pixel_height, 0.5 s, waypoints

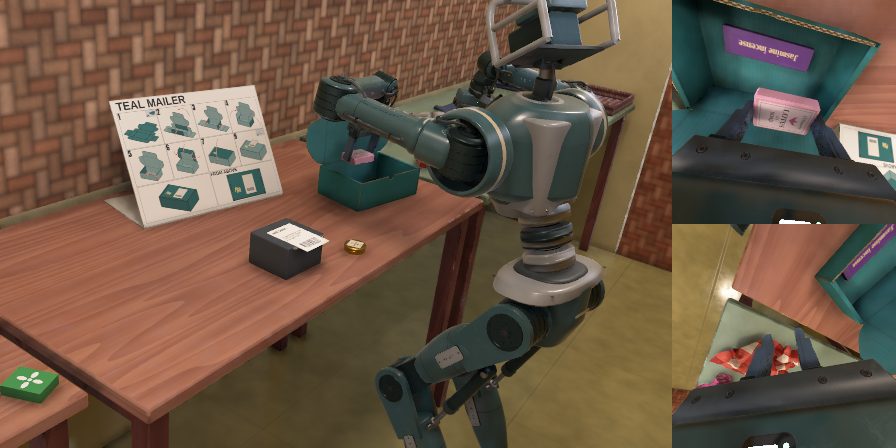R 417 542 1910, -17 98 13, -97 -15 -18, 30. L 125 604 1821, -18 97 18, -71 -1 -70, 78. Base. Camera 723, 4 41 91, 99 -10 0

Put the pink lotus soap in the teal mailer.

R462132181 L350179039500500499497 B500500500
